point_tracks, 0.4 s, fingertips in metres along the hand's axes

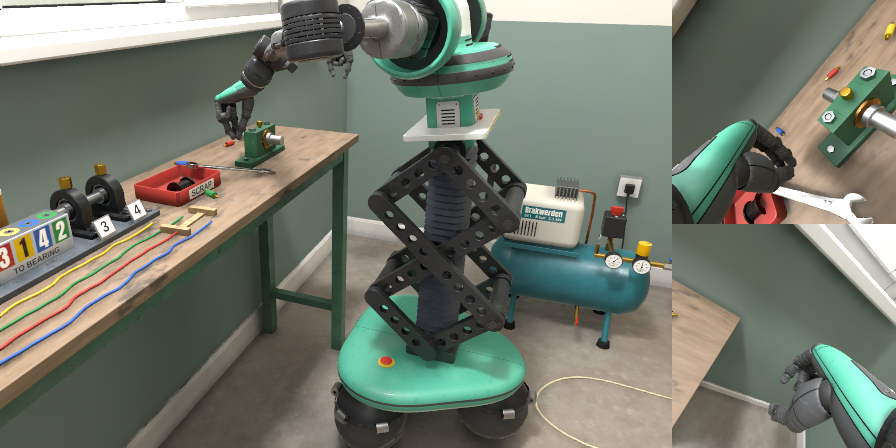R 11 -490 1771, -6 90 43, -85 -27 45, 17, tips 15 24 125, 15 69 125, 6 44 75, -10 40 66, -21 39 60. L -239 -218 1309, -10 94 33, 84 25 -48, 0, tips 15 -42 124, 24 -51 125, 7 -51 125, -10 -41 60, -21 -40 55. Base. Camera 1227, 1 -92 -40
0: (340.6, 33.9, 1.719)
1: (343.1, 73.4, 1.762)
2: (333.4, 71.8, 1.779)
3 thumb: (0.015, 0.024, 0.125)
4 index: (0.015, 0.069, 0.125)
5 middle: (0.006, 0.044, 0.075)
6 ring: (-0.010, 0.040, 0.066)
7 little: (-0.021, 0.039, 0.060)
10: (237.5, 81.6, 1.270)
11: (238.8, 133.3, 1.304)
12: (232.6, 131.9, 1.314)
13 thumb: (0.015, -0.042, 0.124)
14 index: (0.024, -0.051, 0.125)
15 middle: (0.007, -0.051, 0.125)
16 ring: (-0.010, -0.041, 0.060)
17 little: (-0.021, -0.040, 0.055)
base: (0.000, 0.000, 0.000)

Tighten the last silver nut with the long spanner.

0: (340.6, 34.0, 1.719)
1: (343.1, 73.5, 1.763)
2: (333.5, 71.8, 1.779)
3 thumb: (0.015, 0.025, 0.124)
6 ring: (-0.010, 0.040, 0.067)
10: (241.9, 92.1, 1.255)
11: (238.0, 144.0, 1.286)
12: (234.1, 141.8, 1.301)
13 thumb: (0.015, -0.046, 0.123)
14 index: (0.023, -0.050, 0.125)
15 middle: (0.006, -0.049, 0.124)
17 little: (-0.020, -0.040, 0.055)
